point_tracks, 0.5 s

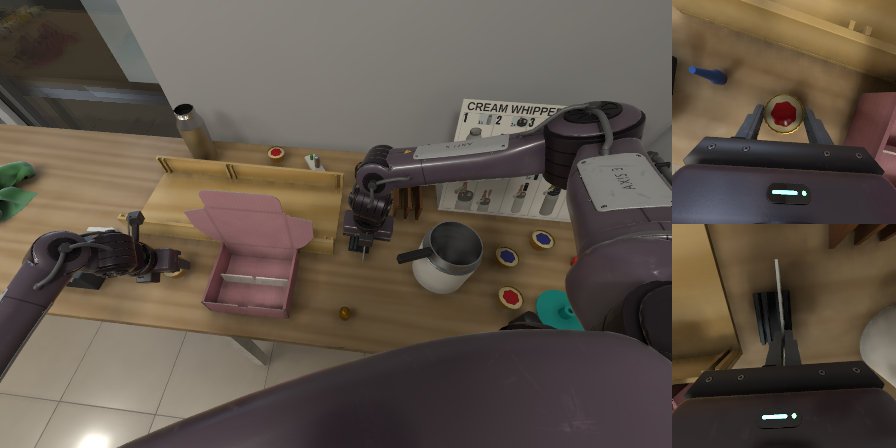R 76 44 775, 3 42 91, 99 14 -9, 3. L -405 105 740, -2 24 97, 100 -6 4, 57. Base. Head -18 56. Camera 1568, 0 -55 -83
0: (367.7, 220.3, 0.666)
1: (360.1, 239.4, 0.776)
2: (368.7, 240.6, 0.774)
10: (141.9, 259.5, 0.624)
11: (187.2, 264.2, 0.741)
12: (155.5, 266.4, 0.739)
base: (0.000, 0.000, 0.000)
head: (-0.315, 0.979)

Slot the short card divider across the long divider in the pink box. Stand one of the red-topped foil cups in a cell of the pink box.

0: (368.6, 215.2, 0.649)
1: (360.4, 235.4, 0.760)
2: (369.9, 236.7, 0.757)
10: (141.9, 259.6, 0.623)
11: (186.7, 264.2, 0.741)
12: (155.9, 266.3, 0.739)
